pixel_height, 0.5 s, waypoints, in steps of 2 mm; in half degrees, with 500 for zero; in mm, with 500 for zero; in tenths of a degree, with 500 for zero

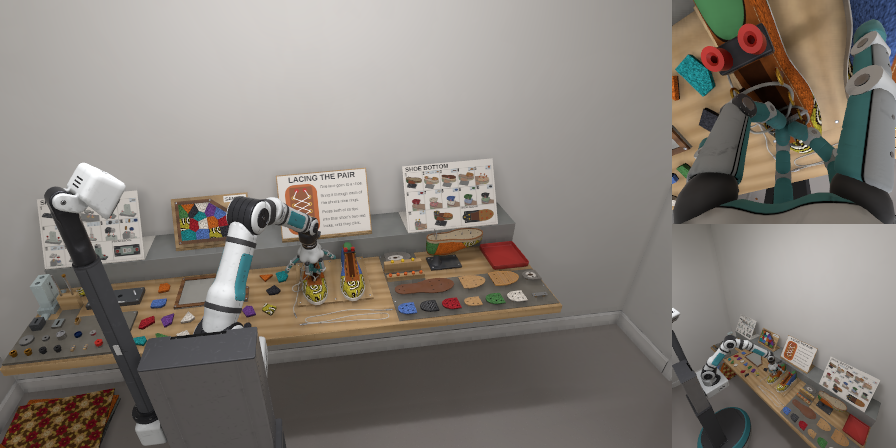R -149 1099 1420, 1 98 17, 33 16 -93, 1, tips 0 -10 133, 102 -33 138, 7 9 133, -4 3 134, -101 -33 138. Base. Camera 1203, -3 53 85, 100 5 0

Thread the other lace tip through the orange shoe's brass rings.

R313270051499509489499t500502498i500500500m498499498r503498498l501500501 B500500500
